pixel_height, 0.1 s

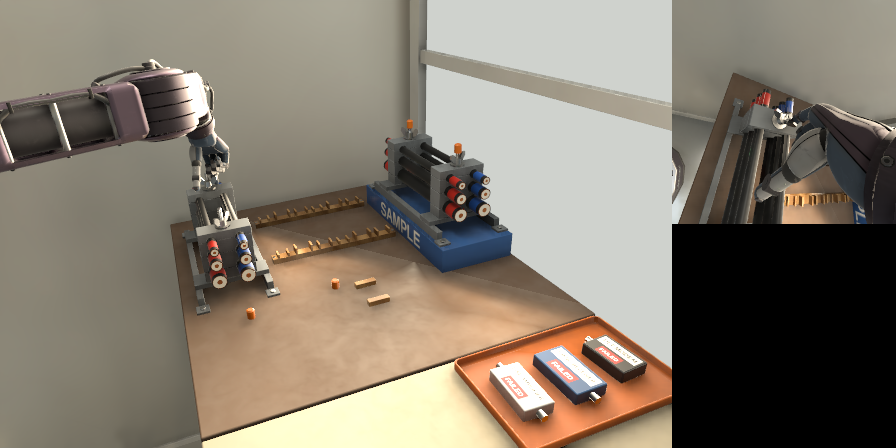R -290 372 969, -3 96 -29, 11 29 95, 63, tips 13 -10 103, 13 95 101, 5 36 62, -8 34 55, -18 32 50. Base. Camera 529, -3 44 90, 100 7 0

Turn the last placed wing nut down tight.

R202185157500492500497t500500501i498494502m500500500r500500501l500500499 B500500500
